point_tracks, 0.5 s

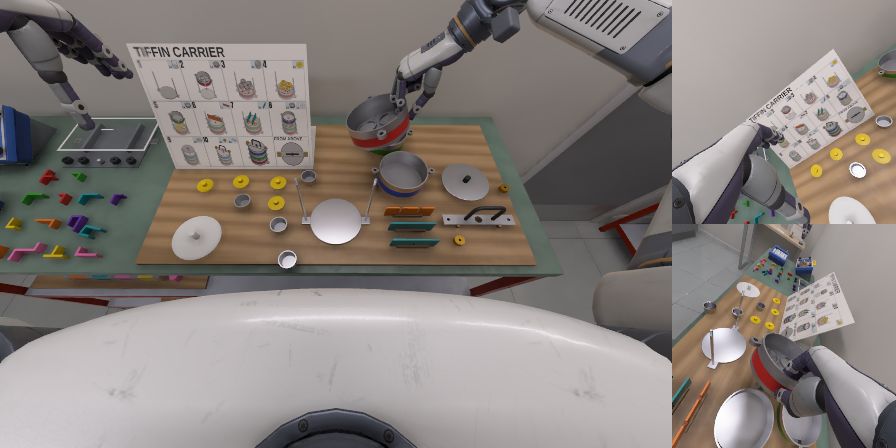R 157 -237 482, 4 57 82, -97 -16 16, 0, tips 16 43 123, 24 53 125, 6 55 124, -10 43 56, -22 42 51. L -341 -192 330, 0 45 89, 1 89 -45, 96, tips 15 12 123, 21 -106 124, 4 -106 125, -13 -107 122, -28 -104 102. Base. Head 0 63. Camera 552, 0 -45 -89
0: (423.7, 44.7, 0.384)
1: (412.9, 113.2, 0.481)
2: (403.3, 112.5, 0.484)
3: (0.016, 0.043, 0.123)
4: (0.024, 0.053, 0.125)
5: (0.006, 0.055, 0.124)
6: (-0.010, 0.043, 0.056)
7: (-0.022, 0.042, 0.051)
10: (-8.9, -24.9, 0.222)
11: (83.3, 119.4, 0.303)
12: (119.8, 69.5, 0.356)
13: (0.015, 0.012, 0.123)
14: (0.021, -0.106, 0.124)
15: (0.004, -0.106, 0.125)
16: (-0.013, -0.107, 0.122)
17: (-0.028, -0.104, 0.102)
base: (0.000, 0.000, 0.000)
head: (0.001, 1.101)

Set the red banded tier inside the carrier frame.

0: (406.4, 41.7, 0.367)
1: (396.6, 114.7, 0.461)
2: (387.3, 115.5, 0.459)
3: (0.025, 0.087, 0.092)
4: (0.018, 0.028, 0.110)
5: (0.005, 0.030, 0.107)
6: (-0.011, 0.042, 0.056)
7: (-0.021, 0.041, 0.052)
10: (-9.1, -24.9, 0.222)
11: (83.2, 119.5, 0.303)
12: (119.7, 69.5, 0.356)
